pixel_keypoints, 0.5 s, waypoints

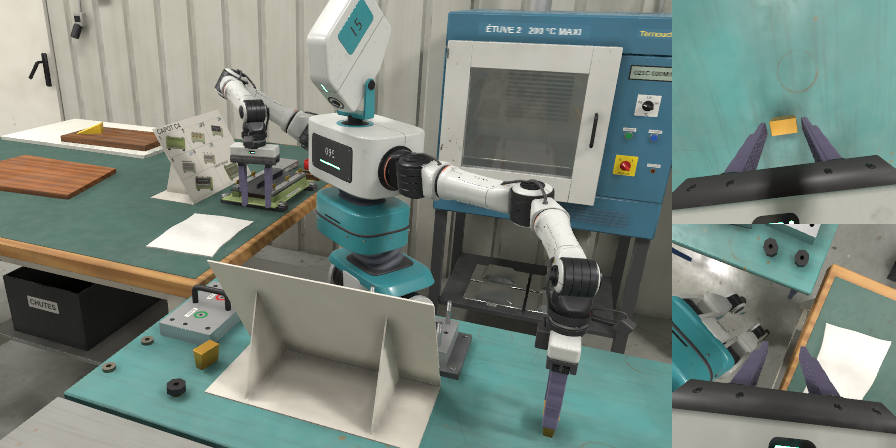R -226 -62 1662, -2 93 36, -98 -8 17, 57. L 381 326 1032, -2 93 36, -38 33 -87, 64. Base. Camera 1622, 1 -93 -37

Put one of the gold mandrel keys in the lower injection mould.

L724687500712787511714758489 B500500500
